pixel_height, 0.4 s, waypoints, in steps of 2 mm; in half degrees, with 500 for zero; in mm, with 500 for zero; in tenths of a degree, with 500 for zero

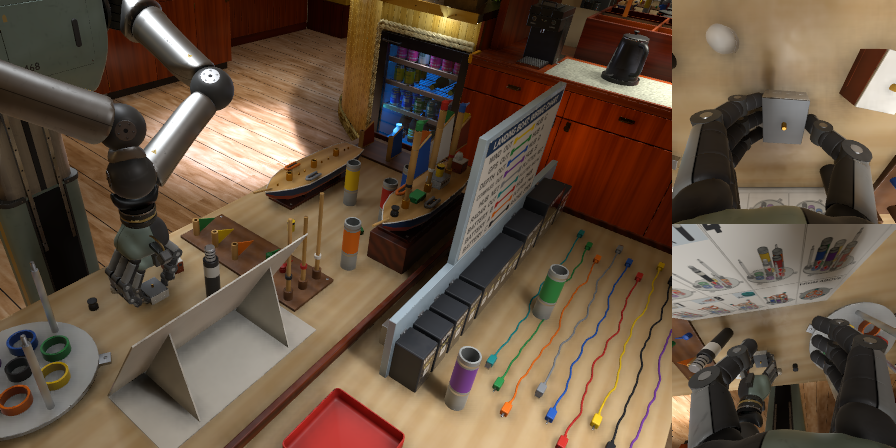R -302 671 728, -1 100 0, -68 0 -74, 64, tips 0 -41 145, 23 40 146, 0 40 146, -23 40 147. L -386 881 941, 1 100 0, 67 -1 74, 44, tips 0 31 144, 23 -30 146, 0 -30 146, -23 -30 146. Base. Camera 1726, 4 57 82, 100 -7 0

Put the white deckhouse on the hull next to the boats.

R149282527500500500501t500500500i500500500m500500500 L151281431500500500485t500490498i500505499m500505499r500505499 B500500500
